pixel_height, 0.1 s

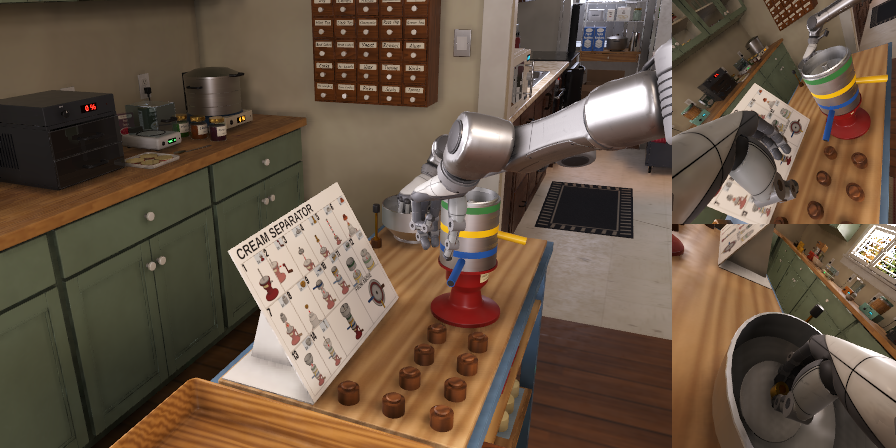R 209 634 1639, 0 100 0, -91 0 -42, 14, tips 16 35 133, 26 65 135, 7 65 135, -11 44 67. L 167 410 964, -1 100 0, 42 0 -91, 39, tips 14 -23 134, 26 -79 136, 7 -79 135, -11 -43 71. Base. Camera 679, -1 35 93, 100 2 0

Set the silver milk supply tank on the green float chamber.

R414217072500500500486t505537483i497481492m499482491r500500497 L439245269500500500499t500500500i500501499m500500500r500500500 B500500500
